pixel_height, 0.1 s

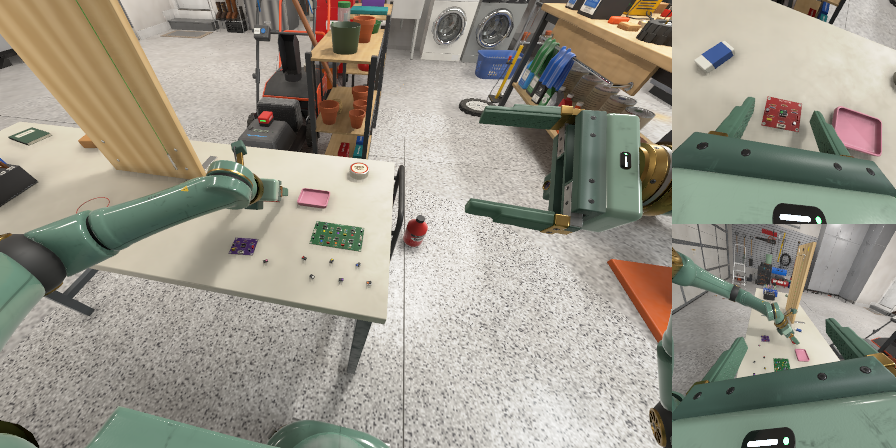R 171 158 232, -94 7 34, 28 -42 86, 110. L -178 424 475, 6 70 72, 100 0 -8, 78. Camera 450, 0 76 65, 100 0 0

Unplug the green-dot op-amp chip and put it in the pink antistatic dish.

R486158292 L269191018500500500492
